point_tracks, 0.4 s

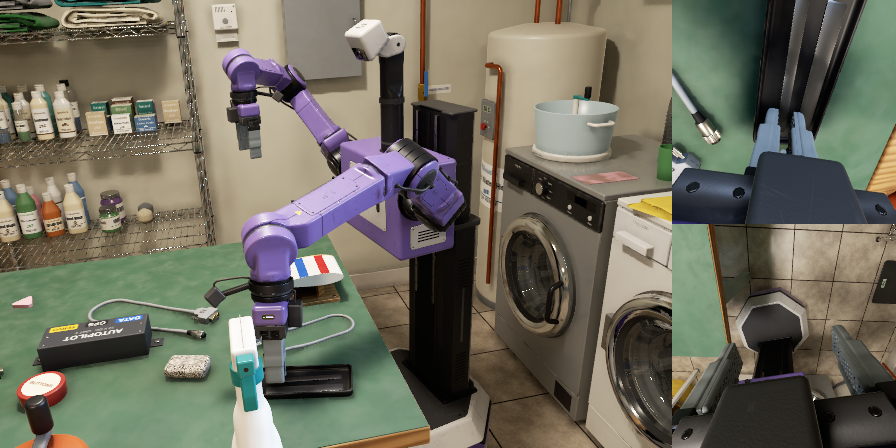R -228 -197 1492, 5 93 37, -42 -32 85, 94. L -95 234 894, 3 98 17, -1 17 -98, 13. Base. Camera 566, -5 -93 -37
0: (243.8, 102.6, 1.447)
1: (255.3, 153.0, 1.444)
2: (242.5, 144.0, 1.540)
10: (271.0, 297.9, 0.874)
11: (273.6, 375.5, 0.878)
12: (276.1, 366.4, 0.911)
base: (0.000, 0.000, 0.000)

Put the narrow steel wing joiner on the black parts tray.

10: (270.2, 291.0, 0.870)
11: (272.8, 368.9, 0.874)
12: (275.3, 360.0, 0.907)
